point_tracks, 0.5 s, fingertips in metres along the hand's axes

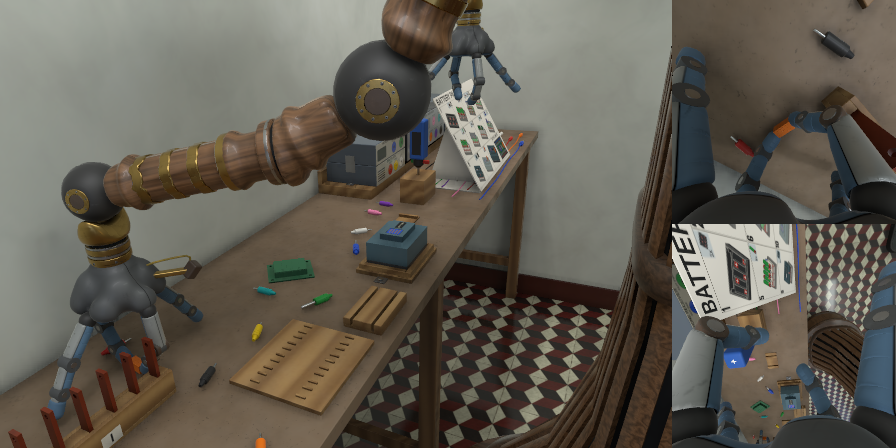R 340 -333 1356, 5 92 38, 18 37 -91, 63, tips 0 -42 173, 143 0 160, 0 41 173, -145 0 159. L -316 216 812, 5 92 39, 86 16 -49, 25, tips 0 23 178, 132 0 169, -1 -22 177, -134 0 167. Base. Camera 513, -5 -92 -39
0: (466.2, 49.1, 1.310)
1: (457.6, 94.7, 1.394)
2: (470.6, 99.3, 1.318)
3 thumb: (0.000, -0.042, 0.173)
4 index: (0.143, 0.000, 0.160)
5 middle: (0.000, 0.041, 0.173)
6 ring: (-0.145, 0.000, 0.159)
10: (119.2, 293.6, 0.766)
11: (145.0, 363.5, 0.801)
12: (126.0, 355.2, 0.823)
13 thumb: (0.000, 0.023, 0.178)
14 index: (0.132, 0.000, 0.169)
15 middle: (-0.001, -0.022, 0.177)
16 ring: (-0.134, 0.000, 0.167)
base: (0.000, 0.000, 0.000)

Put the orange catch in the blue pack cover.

0: (466.1, 49.2, 1.310)
1: (457.5, 94.7, 1.394)
2: (470.6, 99.4, 1.317)
4 index: (0.146, 0.000, 0.157)
5 middle: (0.000, 0.042, 0.173)
6 ring: (-0.146, 0.000, 0.157)
10: (117.4, 283.7, 0.760)
11: (140.3, 353.2, 0.799)
12: (127.3, 347.7, 0.814)
13 thumb: (0.000, 0.013, 0.173)
14 index: (0.119, 0.000, 0.176)
15 middle: (0.000, -0.007, 0.169)
16 ring: (-0.118, 0.000, 0.175)
